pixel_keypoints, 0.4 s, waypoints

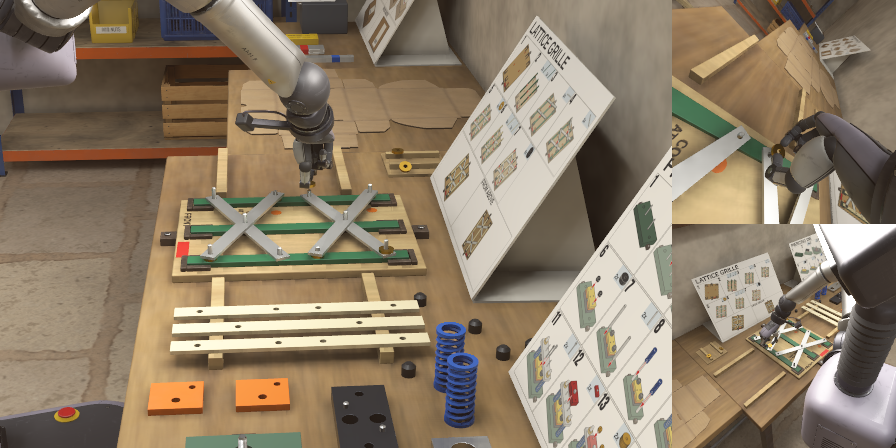R -39 -58 1603, -1 92 40, 18 -39 90, 7, tips 15 24 91, 15 51 92, 6 38 53, -9 35 47. Base. Camera 628, 1 -92 -40

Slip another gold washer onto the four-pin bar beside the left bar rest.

R472337503472456505474448501t501507497i501493497m500500500r500500500 B500500500
